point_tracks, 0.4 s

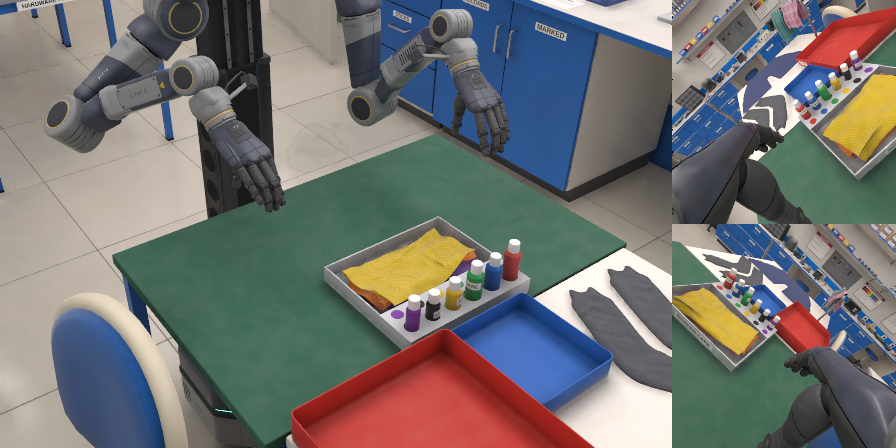R -144 -59 1407, 7 86 51, 73 30 -61, 96, tips 15 -12 123, 21 104 125, 4 106 125, -13 107 121, -28 105 102. L 278 -172 1567, 3 86 50, -44 -44 78, 96, tips 15 12 123, 22 -105 124, 4 -106 126, -13 -107 122, -28 -104 102. Base. Camera 958, 0 -82 -57
0: (248.0, 131.0, 1.346)
1: (236.1, 182.4, 1.442)
2: (278.3, 199.8, 1.372)
3: (0.015, -0.012, 0.123)
4: (0.021, 0.104, 0.125)
5: (0.004, 0.106, 0.125)
6: (-0.013, 0.107, 0.121)
7: (-0.028, 0.105, 0.102)
10: (473.9, 83.3, 1.507)
11: (454.5, 129.5, 1.612)
12: (487.3, 149.5, 1.521)
13: (0.015, 0.012, 0.123)
14: (0.022, -0.105, 0.124)
15: (0.004, -0.106, 0.126)
16: (-0.013, -0.107, 0.122)
17: (-0.028, -0.104, 0.102)
base: (0.000, 0.000, 0.000)

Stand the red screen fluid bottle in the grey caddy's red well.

0: (245.4, 125.6, 1.355)
1: (233.6, 176.8, 1.452)
2: (275.3, 194.1, 1.381)
4: (0.021, 0.106, 0.124)
6: (-0.013, 0.106, 0.121)
10: (457.3, 69.8, 1.554)
11: (440.1, 115.9, 1.660)
12: (470.4, 134.2, 1.568)
13: (0.015, 0.012, 0.124)
14: (0.021, -0.106, 0.125)
16: (-0.013, -0.106, 0.122)
